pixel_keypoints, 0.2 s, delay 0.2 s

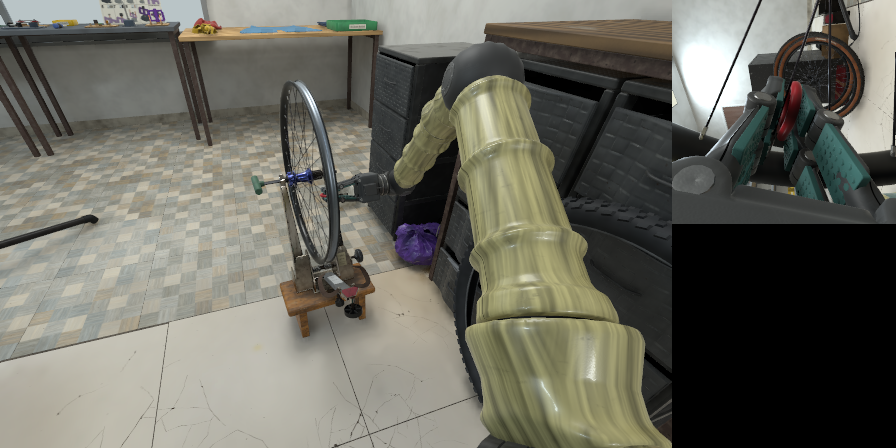R -20 -86 914, -96 19 -23, 12 95 28, 12. Base. Head -33 36. Camera 1040, 0 -81 -59

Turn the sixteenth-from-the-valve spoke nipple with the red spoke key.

R531451506491455506493467505 B500500500 E501500
